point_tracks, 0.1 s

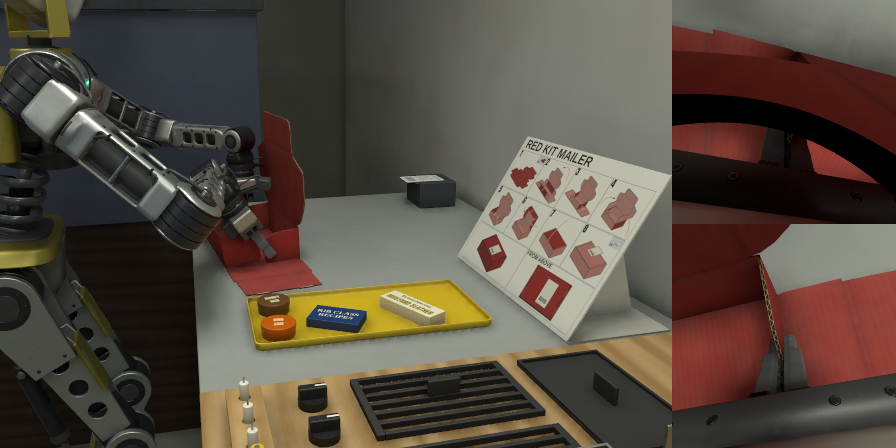R -146 59 1345, 53 73 43, 36 26 -89, 3. L -231 -4 1564, 1 96 28, 37 26 -89, 3. Base. Camera 465, -1 -96 -28
0: (234.2, 209.3, 1.293)
1: (266.1, 248.8, 1.355)
2: (269.0, 252.0, 1.334)
10: (240.3, 174.6, 1.530)
11: (244.1, 222.6, 1.554)
12: (242.0, 220.3, 1.574)
base: (0.000, 0.000, 0.000)

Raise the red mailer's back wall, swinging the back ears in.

0: (234.8, 214.3, 1.296)
1: (267.0, 252.9, 1.359)
2: (270.2, 256.6, 1.336)
10: (240.5, 176.5, 1.531)
11: (244.0, 224.6, 1.554)
12: (241.8, 222.1, 1.576)
